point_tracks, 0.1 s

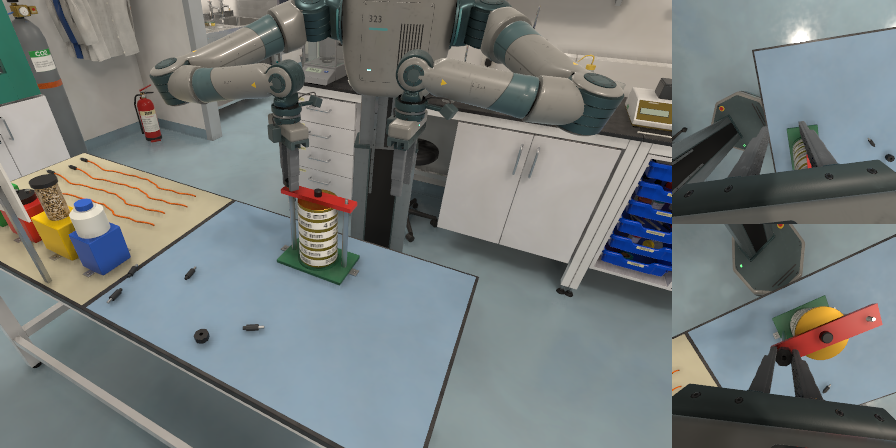R -117 -107 992, -2 82 57, 52 50 -70, 27. L 155 -94 915, -1 82 57, -45 51 -73, 56. Base. Camera 712, 2 -82 -57
0: (287.3, 137.6, 0.923)
1: (285.8, 177.8, 1.008)
2: (293.8, 185.5, 0.975)
10: (406.0, 135.7, 0.846)
11: (394.6, 190.6, 0.888)
12: (405.0, 176.8, 0.943)
base: (0.000, 0.000, 0.000)

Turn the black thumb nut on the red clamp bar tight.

0: (287.2, 137.4, 0.924)
1: (281.0, 178.0, 1.007)
2: (298.6, 184.8, 0.979)
10: (405.9, 135.5, 0.846)
11: (394.5, 190.4, 0.888)
12: (404.9, 176.7, 0.943)
